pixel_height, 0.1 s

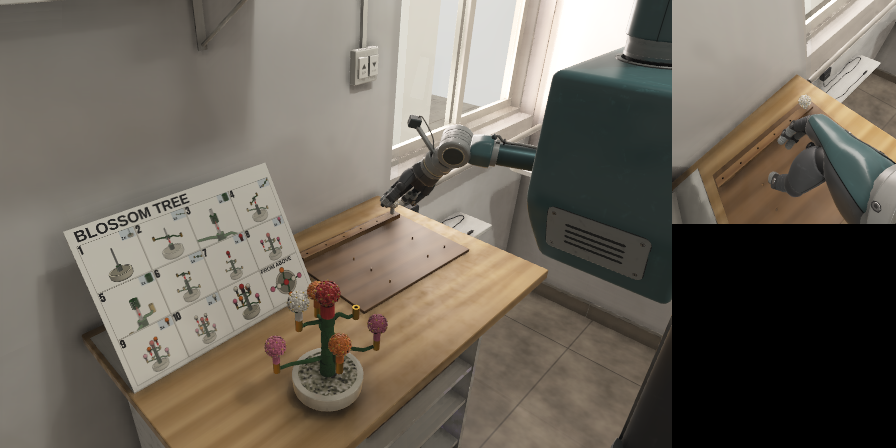R 125 564 1085, -72 68 -18, 17 41 90, 44, tips 15 17 125, 24 76 125, 6 77 126, -10 40 66, -21 39 59. Camera 703, 0 50 87, 100 -1 0

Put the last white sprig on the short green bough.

R394196117503518501499t500500500m500500500r500500500l500500500
